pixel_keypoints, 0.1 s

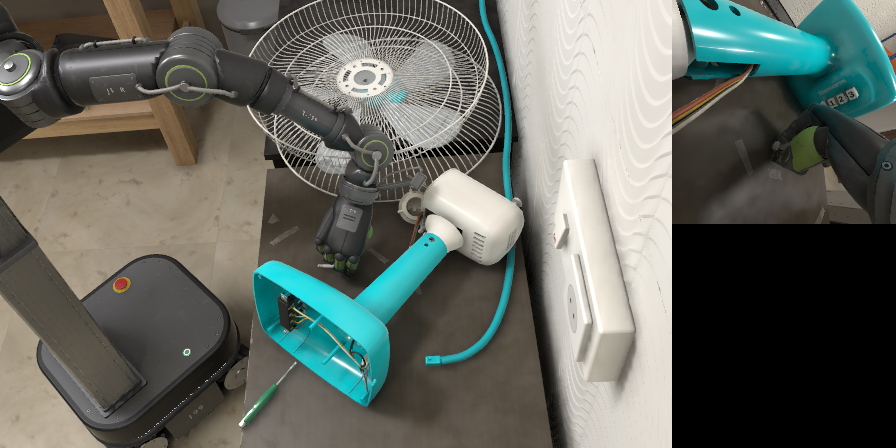R 24 70 1316, -4 57 82, -34 76 -55, 5, tips 16 34 113, 20 61 112, 6 50 65, -12 47 58, -26 45 53. Camera 1102, -13 -60 -79

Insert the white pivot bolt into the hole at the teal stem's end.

R517495495515549494511562496t501505499i501496499m500500499r500500500l500500500
